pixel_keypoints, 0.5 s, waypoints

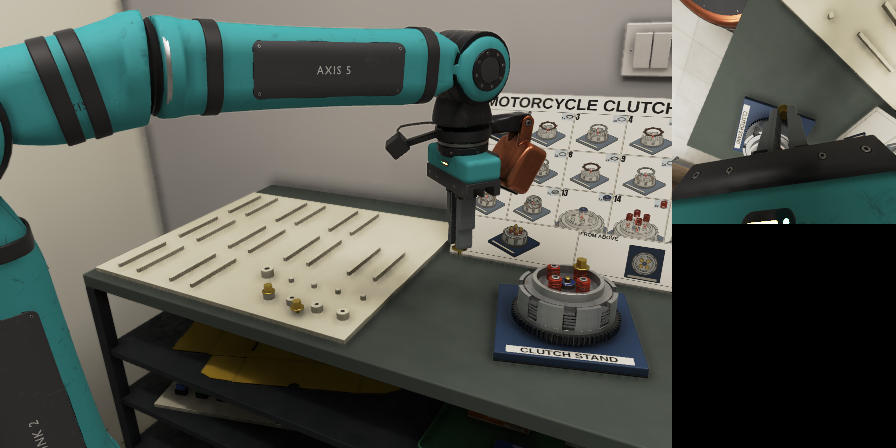R 167 17 781, 6 93 37, -29 -34 89, 11. Camera 1312, -6 -93 -37

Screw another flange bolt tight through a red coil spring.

R721383450722521463706517442
